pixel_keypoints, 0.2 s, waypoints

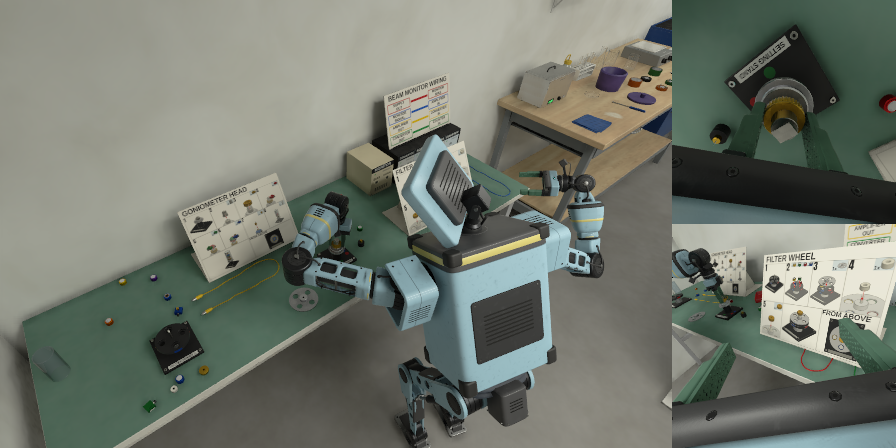R 742 -162 1594, -94 -4 34, 29 -65 71, 110. L 3 75 1606, 0 73 68, -98 -14 15, 39. Base. Camera 1236, -1 -74 -68

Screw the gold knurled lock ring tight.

R718438500 L500493500491525500509528499 B500500500
